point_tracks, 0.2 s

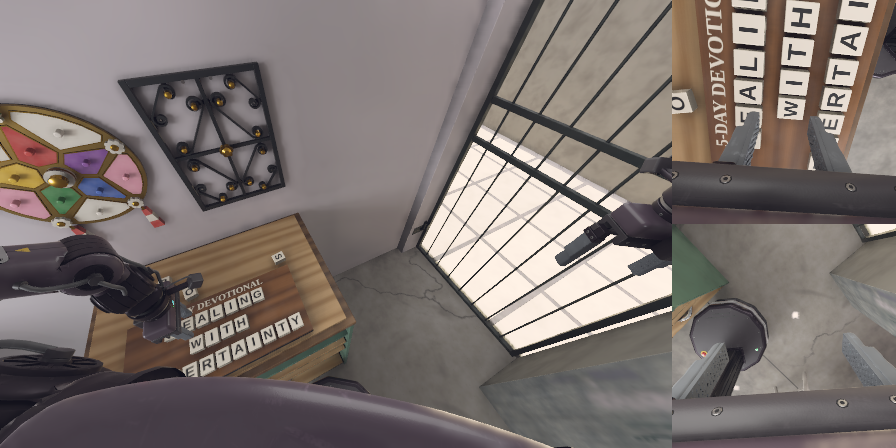R 467 68 394, 0 65 76, 99 12 -10, 110. L -366 245 548, 0 64 77, 45 68 -57, 46. Base. Camera 725, 0 -65 -76
0: (680.9, 216.2, 0.303)
1: (560.3, 256.9, 0.401)
2: (642.1, 267.0, 0.388)
10: (155.1, 305.5, 0.456)
11: (186.2, 336.4, 0.529)
12: (184.4, 311.0, 0.567)
base: (0.000, 0.000, 0.000)

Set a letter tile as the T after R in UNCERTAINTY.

0: (680.2, 216.0, 0.303)
1: (559.9, 256.8, 0.401)
2: (641.7, 266.9, 0.388)
10: (147.1, 297.1, 0.460)
11: (179.1, 329.0, 0.532)
12: (177.8, 304.2, 0.570)
